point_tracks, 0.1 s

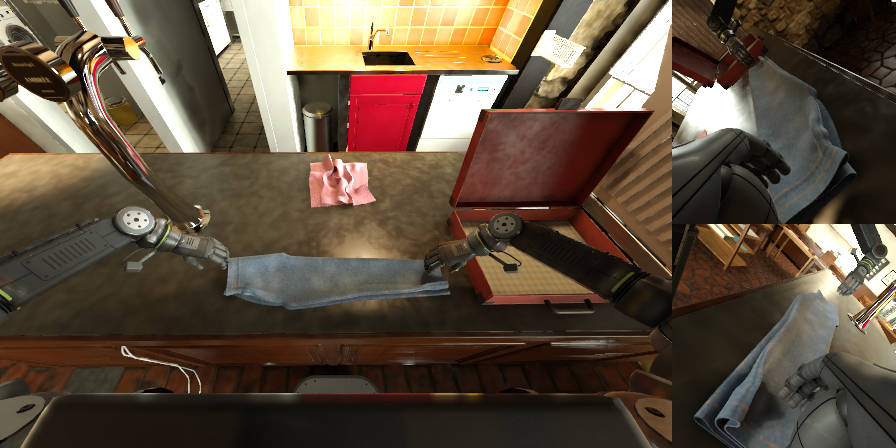R 302 134 645, -3 62 79, -100 2 -6, 50, tips 13 8 104, 18 70 105, 3 70 105, -11 71 102, -23 72 92. L -341 114 614, 0 62 79, -100 7 -5, 50, tips 12 -8 104, 18 -70 105, 3 -71 106, -11 -71 102, -23 -73 92. Base. Head 0 52. Camera 637, 0 -62 -79
0: (459.5, 247.3, 0.551)
1: (451.5, 269.0, 0.647)
2: (428.1, 269.9, 0.643)
3: (0.013, 0.008, 0.104)
4: (0.018, 0.070, 0.105)
5: (0.003, 0.070, 0.105)
6: (-0.011, 0.071, 0.102)
7: (-0.023, 0.072, 0.092)
10: (188.1, 240.2, 0.520)
11: (197.7, 265.7, 0.612)
12: (223.8, 263.6, 0.616)
13: (0.012, -0.008, 0.104)
14: (0.018, -0.070, 0.105)
15: (0.003, -0.071, 0.106)
16: (-0.011, -0.071, 0.102)
17: (-0.023, -0.073, 0.092)
base: (0.000, 0.000, 0.000)
head: (0.001, 0.906)

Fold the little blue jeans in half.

0: (459.5, 248.8, 0.563)
1: (450.5, 270.1, 0.660)
2: (427.8, 270.7, 0.654)
